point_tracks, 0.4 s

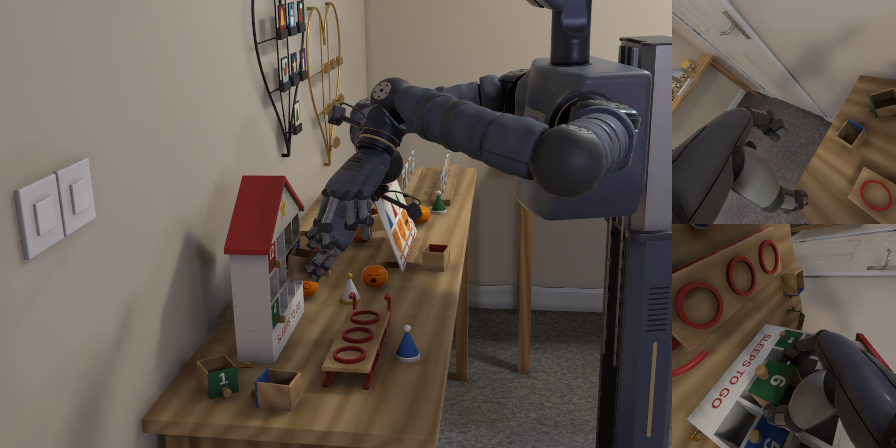R -39 71 1597, -60 64 48, -20 46 -87, 46, tips 15 15 124, 24 77 125, 6 75 125, -10 43 55, -22 42 51. L 17 23 1302, 4 96 29, 65 -25 72, 72, tips 15 -3 124, 24 -90 125, 7 -90 125, -10 -40 66, -21 -39 59. Base. Camera 667, -4 -96 -29
0: (353.8, 219.8, 1.540)
1: (318.1, 252.5, 1.626)
2: (310.2, 270.2, 1.569)
3: (0.015, 0.015, 0.124)
4: (0.024, 0.077, 0.125)
5: (0.006, 0.075, 0.125)
6: (-0.010, 0.043, 0.055)
7: (-0.022, 0.042, 0.051)
10: (343.0, 160.6, 1.267)
11: (364.9, 230.4, 1.335)
12: (326.1, 246.0, 1.269)
13: (0.015, -0.003, 0.124)
14: (0.024, -0.090, 0.125)
15: (0.007, -0.090, 0.125)
16: (-0.010, -0.040, 0.066)
17: (-0.021, -0.039, 0.059)
base: (0.000, 0.000, 0.000)

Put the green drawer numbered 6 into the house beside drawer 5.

0: (337.1, 213.2, 1.542)
1: (306.2, 252.2, 1.622)
2: (300.2, 265.8, 1.577)
3: (0.016, 0.033, 0.122)
4: (0.023, 0.068, 0.124)
5: (0.006, 0.066, 0.123)
6: (-0.011, 0.042, 0.056)
7: (-0.022, 0.042, 0.050)
10: (343.1, 160.7, 1.267)
11: (365.0, 230.5, 1.334)
12: (326.1, 246.1, 1.269)
17: (-0.021, -0.040, 0.060)
